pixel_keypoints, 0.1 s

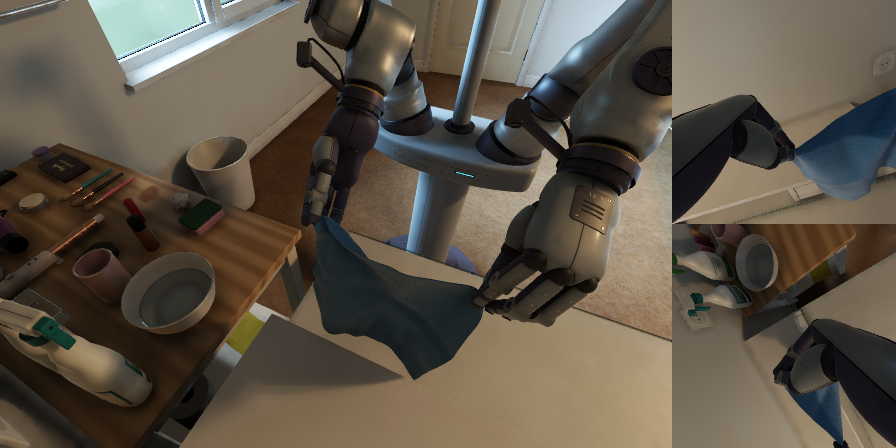R -29 -10 409, -20 81 -55, -24 51 83, 0, tips 16 45 136, 22 53 137, 5 52 138, -12 52 134. L 166 81 361, -33 72 60, 35 -50 79, 0, tips 16 -44 137, 23 -55 138, 6 -51 138, -12 -52 134. Camera 1358, -5 -69 -73

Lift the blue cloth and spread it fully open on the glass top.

R500402494471499512471511513t505529487i498483492m500491495r499501500 L712480505646610482646627480t504468485i498519492m500508495r499499500
